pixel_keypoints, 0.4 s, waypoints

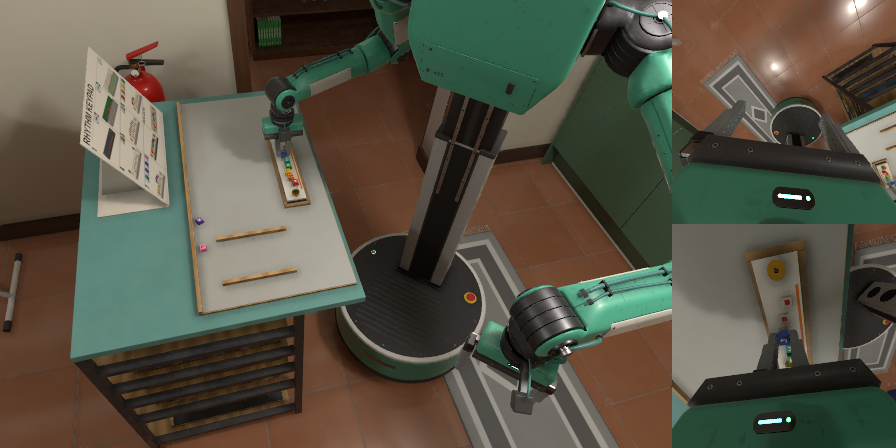R -160 -219 1448, -6 63 78, 96 -17 21, 18. L 263 257 792, -6 63 78, -87 -41 26, 110. Base. Camera 1063, 6 -63 -78

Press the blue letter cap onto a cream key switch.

R446348505441395505451394504 L683685500 B500500500
